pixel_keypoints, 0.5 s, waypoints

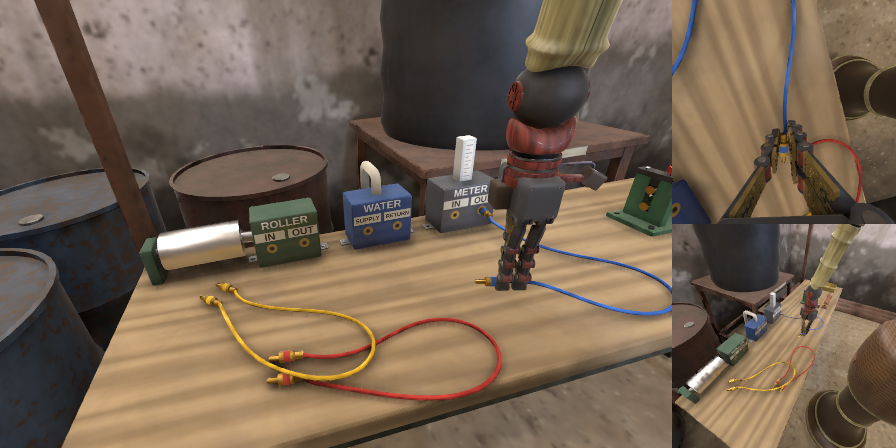R 280 83 547, 7 88 47, -6 48 -88, 11. Base. Camera 1260, -7 -88 -47

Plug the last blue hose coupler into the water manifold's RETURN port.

R649441556641535539639544561 B500500500
